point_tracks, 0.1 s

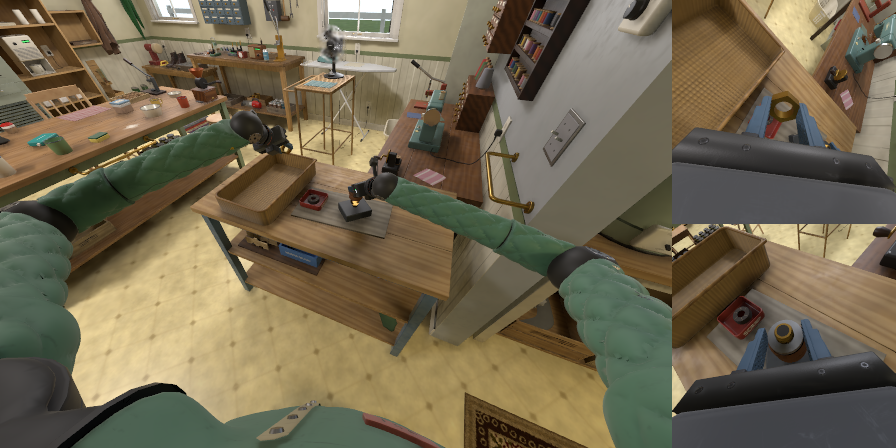R 83 -148 898, -36 -15 92, 90 -31 30, 47. L -191 -283 836, 30 -4 95, 92 -26 -30, 35. Base. Camera 1487, 0 -70 -71
0: (370.9, 186.0, 0.788)
1: (348.4, 188.2, 0.888)
2: (362.9, 183.9, 0.908)
10: (264.7, 136.9, 0.722)
11: (290.3, 144.6, 0.828)
12: (277.7, 150.0, 0.845)
base: (0.000, 0.000, 0.000)

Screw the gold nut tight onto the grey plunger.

0: (370.8, 185.9, 0.788)
1: (349.4, 187.8, 0.889)
2: (361.8, 184.2, 0.907)
10: (266.7, 136.9, 0.721)
11: (287.5, 146.6, 0.833)
12: (282.9, 148.6, 0.839)
